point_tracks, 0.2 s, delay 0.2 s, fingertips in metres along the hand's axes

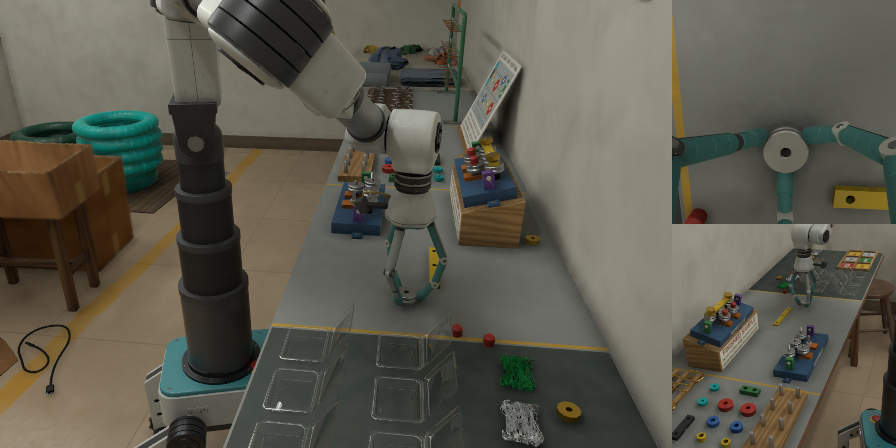R 124 125 978, 0 91 43, 58 -35 74, 33, tips 0 -21 199, 21 12 199, -20 13 199. Base. Camera 544, 0 -91 -42
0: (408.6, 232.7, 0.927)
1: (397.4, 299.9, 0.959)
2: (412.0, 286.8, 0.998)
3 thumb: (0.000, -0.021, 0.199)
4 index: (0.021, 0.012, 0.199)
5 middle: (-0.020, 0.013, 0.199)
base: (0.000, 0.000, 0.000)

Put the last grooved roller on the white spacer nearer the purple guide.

0: (394.7, 198.7, 0.984)
1: (386.7, 261.6, 1.021)
2: (397.0, 253.5, 1.049)
3 thumb: (0.000, -0.002, 0.193)
4 index: (-0.004, -0.002, 0.190)
5 middle: (0.005, -0.004, 0.190)
